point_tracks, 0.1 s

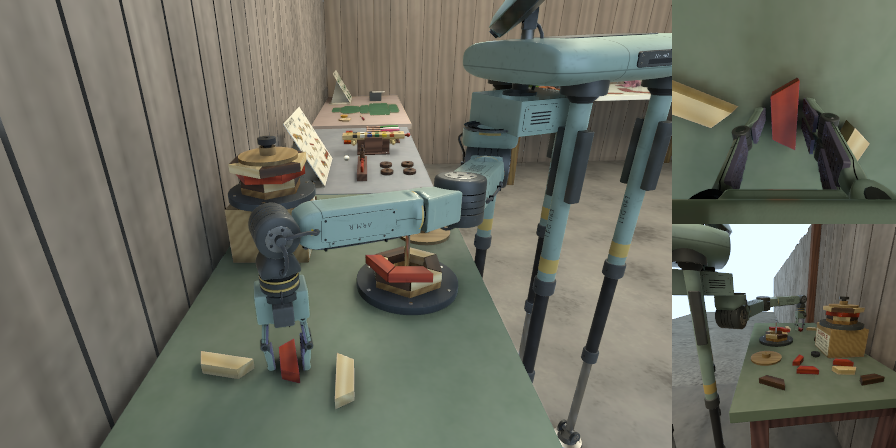R -84 232 722, 4 91 42, 98 -11 16, 47. Base. Camera 531, -4 -91 -42
0: (280.7, 298.5, 0.672)
1: (267.7, 358.5, 0.717)
2: (305.9, 352.3, 0.728)
base: (0.000, 0.000, 0.000)

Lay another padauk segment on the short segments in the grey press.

0: (280.6, 298.0, 0.672)
1: (275.1, 356.9, 0.719)
2: (298.6, 353.1, 0.725)
